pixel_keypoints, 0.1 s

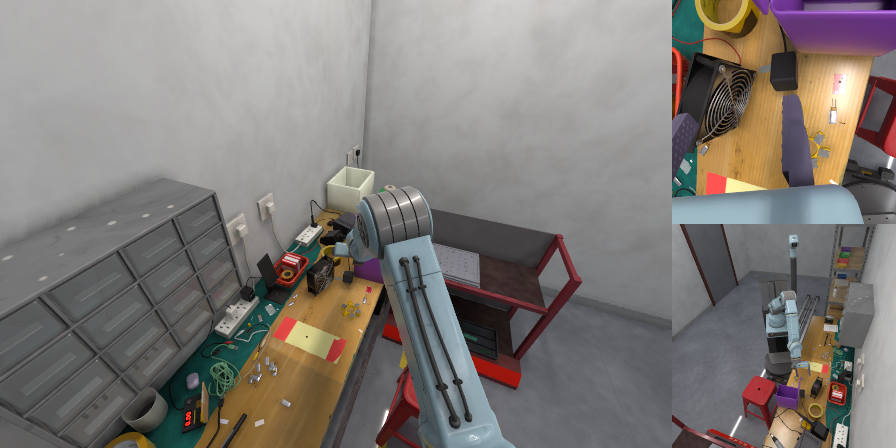R 72 111 908, -2 29 96, 99 11 -1, 72. Base. Camera 1559, 0 -82 -58

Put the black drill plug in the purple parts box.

R522540505506546505532551504 B500500500
